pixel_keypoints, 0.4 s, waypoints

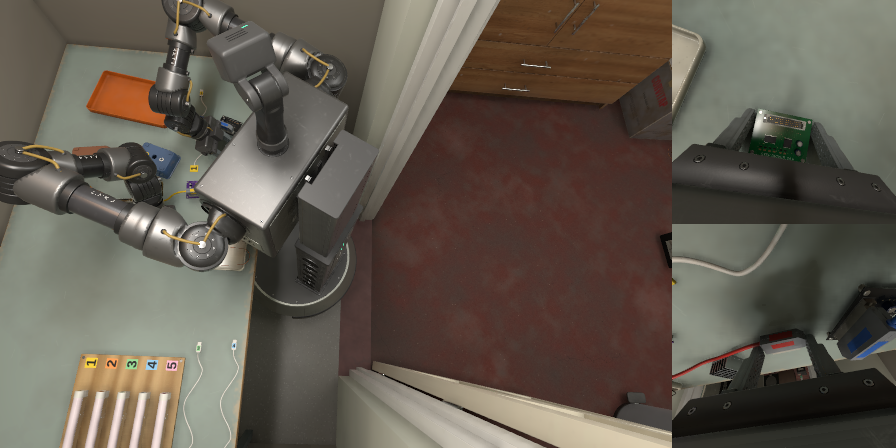R -357 -246 1229, 43 29 86, 4 -95 31, 58. L -523 50 1122, -4 74 67, -99 4 -10, 79. Base. Camera 1142, 8 -30 -95

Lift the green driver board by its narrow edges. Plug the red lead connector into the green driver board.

R367361500391401502395376499 L317478500315524501343522499 B500500500
